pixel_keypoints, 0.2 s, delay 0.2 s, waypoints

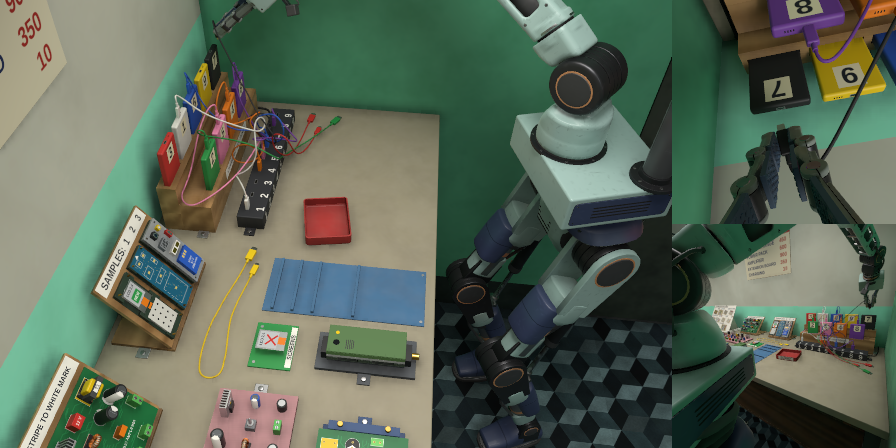R -266 -463 1549, -70 43 58, -8 75 -66, 11. Base. Camera 1044, 0 -71 -71

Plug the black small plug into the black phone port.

R414176518380216511379222516 B501501500
